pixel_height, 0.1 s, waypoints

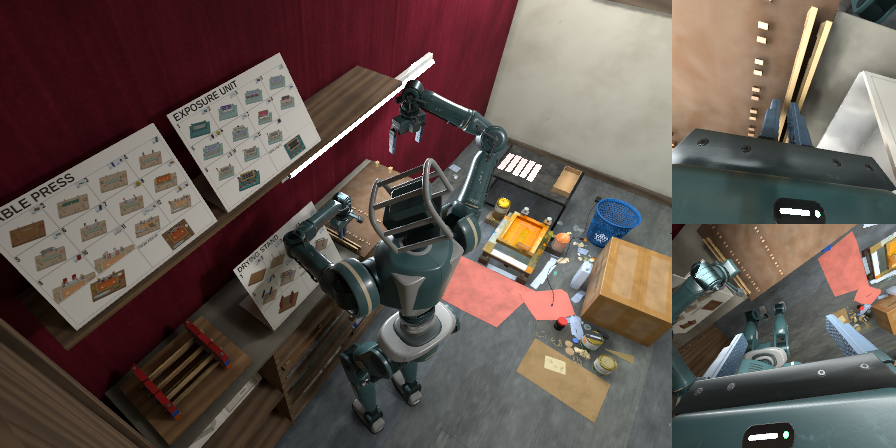R 240 932 1231, 0 100 0, 84 0 55, 110. L 10 1394 1198, 1 100 0, -60 1 -80, 12. Base. Camera 1430, -1 74 67, 100 1 0

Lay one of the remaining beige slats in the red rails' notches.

R404143498 L341234032499501501499 B500500500
